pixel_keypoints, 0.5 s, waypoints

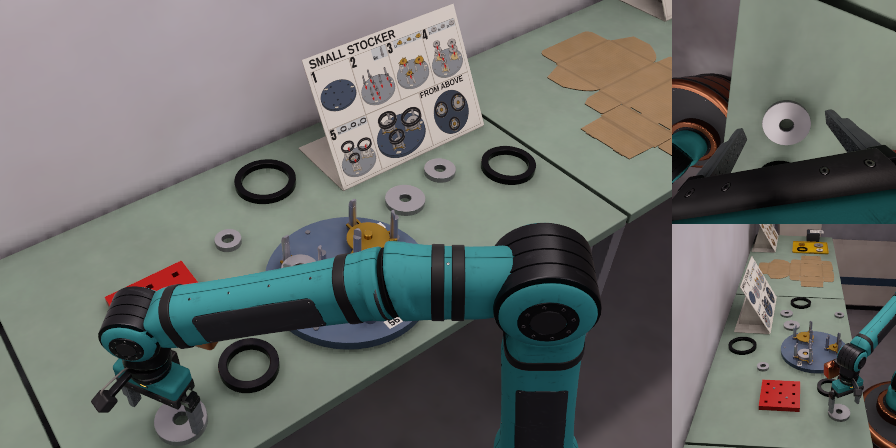R -273 300 1181, 2 72 69, -90 -28 32, 110. Camera 1899, -2 -72 -69

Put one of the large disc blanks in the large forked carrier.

R327713529374798528308756527
